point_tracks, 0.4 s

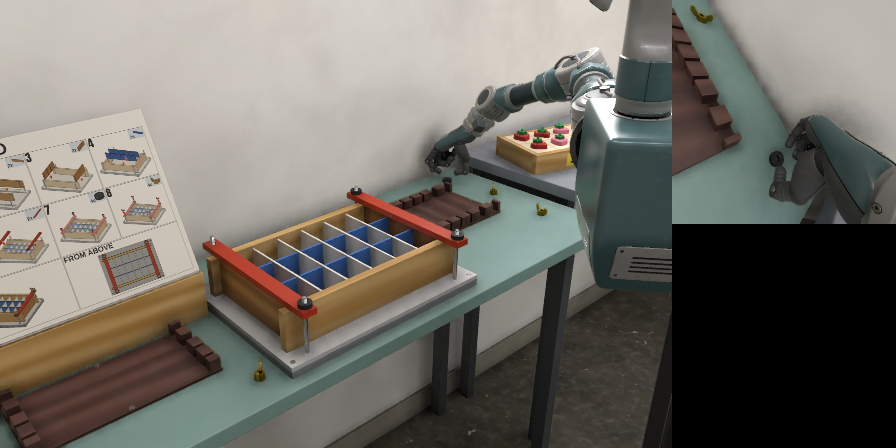R 291 -126 1784, 3 90 43, -93 -13 33, 19, tips 17 23 106, 17 70 108, 6 44 74, -9 40 66, -21 39 60. Base. Camera 660, -3 -90 -43
0: (448.6, 130.3, 1.732)
1: (454.0, 175.4, 1.777)
2: (439.3, 173.8, 1.790)
3: (0.017, 0.023, 0.106)
4: (0.017, 0.070, 0.108)
5: (0.006, 0.044, 0.074)
6: (-0.009, 0.040, 0.066)
7: (-0.021, 0.039, 0.060)
base: (0.000, 0.000, 0.000)

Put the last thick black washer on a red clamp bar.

0: (448.3, 130.5, 1.730)
1: (453.7, 175.6, 1.776)
2: (438.9, 174.0, 1.788)
3: (0.016, 0.023, 0.106)
6: (-0.010, 0.040, 0.065)
